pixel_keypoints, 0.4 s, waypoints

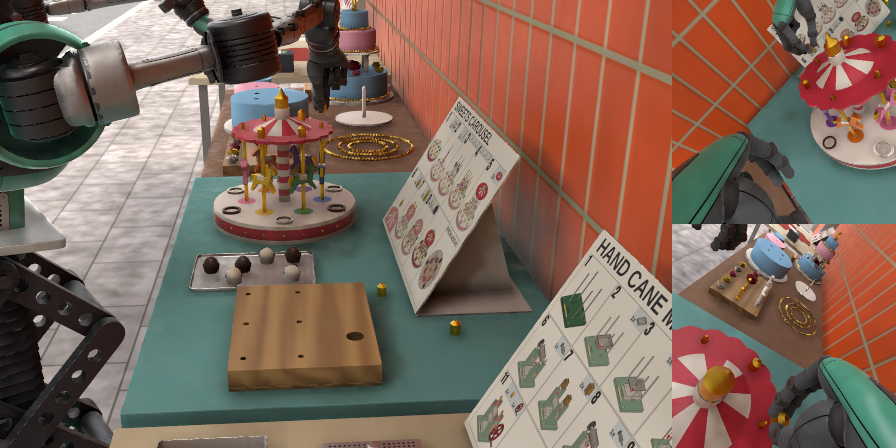R -30 -243 1608, 2 93 36, 10 -36 93, 5, tips 15 35 124, 24 52 125, 7 59 125, -10 43 56, -22 42 51. L -258 -332 1802, 0 93 36, -98 -7 19, 33, tips 16 -23 124, 24 -71 126, 6 -71 125, -10 -40 65, -22 -39 59. Base. Camera 573, -1 -93 -37

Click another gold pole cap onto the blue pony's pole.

R482240504482330505484327501t501517494i498493498m499489495r500499500l501499500 L384201500377281500397282500t500501499m500500500r500500500l501500499 B500500500
